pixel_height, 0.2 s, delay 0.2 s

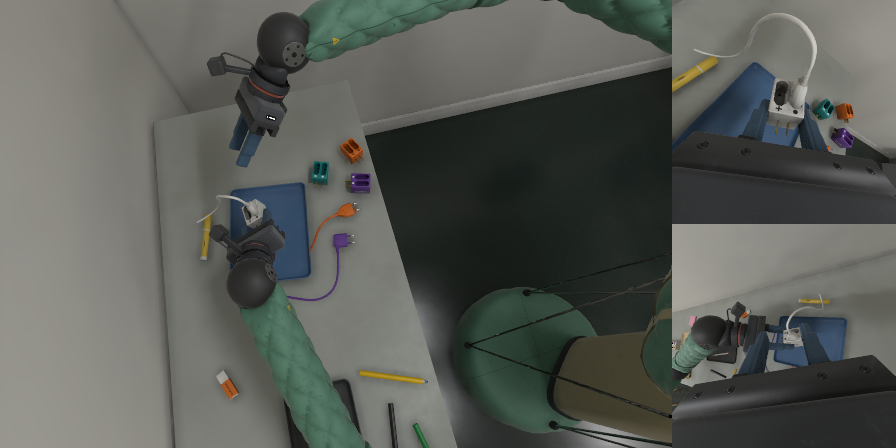R -207 600 363, -51 70 -51, -42 31 85, 44. L -210 771 291, -15 59 79, 87 -31 39, 40. Camera 907, -4 94 34, 100 5 0

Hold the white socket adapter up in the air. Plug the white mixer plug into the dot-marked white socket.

R239151308 L262223106501509532490
